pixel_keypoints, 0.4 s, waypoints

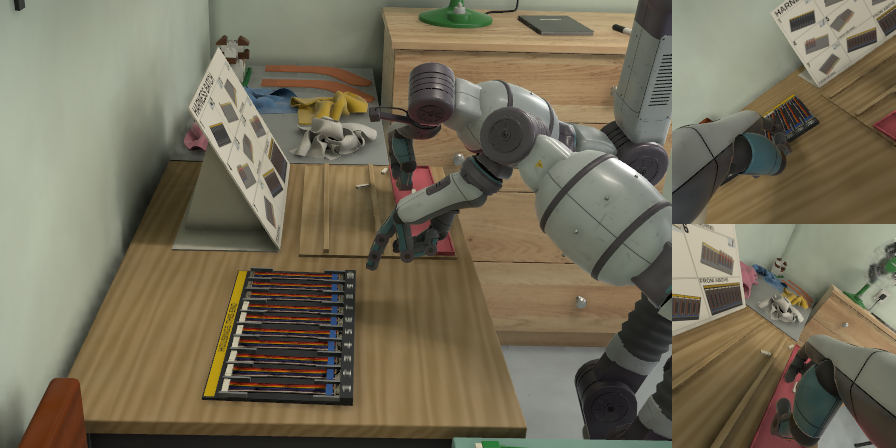R 127 -80 1691, -3 89 45, -9 -45 89, 16, tips 24 33 133, 26 83 135, 9 55 93. L 135 70 1320, -1 91 42, 100 2 -2, 0, tips 44 -96 117, 40 -136 150, 7 -50 81. Base. Camera 697, 3 -91 -42

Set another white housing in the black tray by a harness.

R582353532578441533578430532t500500500i500500500m499500500 L590460501592567500579566501t501500500i500500500m500500500 B500500500
